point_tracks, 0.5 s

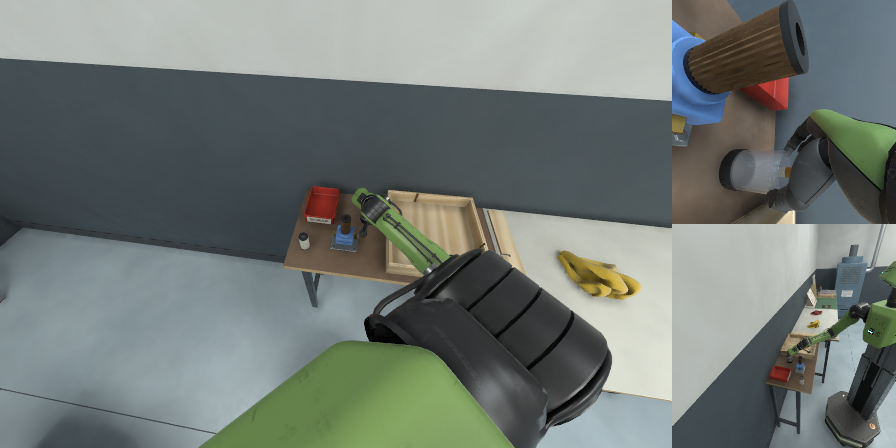R 124 -68 843, 47 11 88, -68 -60 43, 32, tips 15 14 124, 15 79 125, 6 45 63, -10 43 56. Head -34 54. Camera 1582, 0 -58 -81
0: (355.6, 198.5, 0.737)
1: (373.1, 208.9, 0.831)
2: (362.8, 201.1, 0.854)
3: (0.015, 0.014, 0.124)
4: (0.015, 0.079, 0.125)
5: (0.006, 0.045, 0.063)
6: (-0.010, 0.043, 0.056)
head: (-0.601, 0.950)

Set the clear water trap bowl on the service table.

0: (354.5, 194.8, 0.717)
1: (373.6, 206.8, 0.808)
2: (361.6, 197.5, 0.835)
3: (0.014, 0.008, 0.125)
4: (0.015, 0.085, 0.125)
5: (0.006, 0.044, 0.063)
6: (-0.010, 0.042, 0.056)
